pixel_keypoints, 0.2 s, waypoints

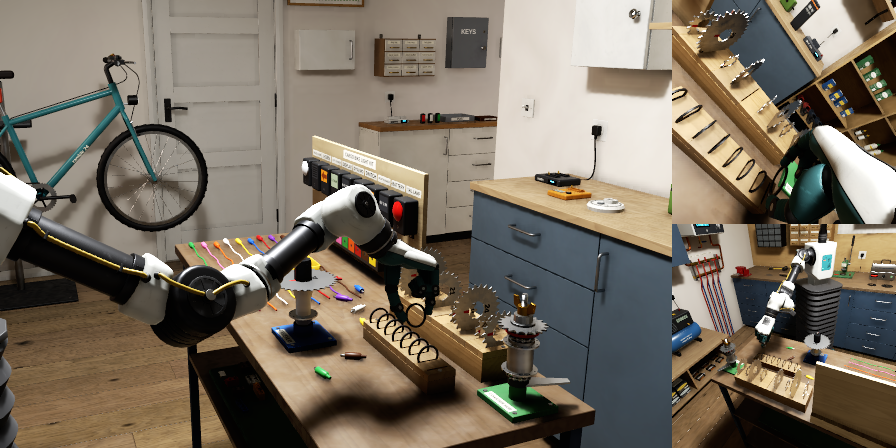R 138 151 1214, 15 98 10, 87 -18 45, 24, tips 15 19 124, 15 73 125, 6 44 71, -10 40 63, -22 39 57. Base. Camera 581, 1 -97 -25

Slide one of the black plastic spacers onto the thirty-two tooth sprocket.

R546513530558615519571608514t500504500i500496499m500500500r500500500l500500500 B500500500
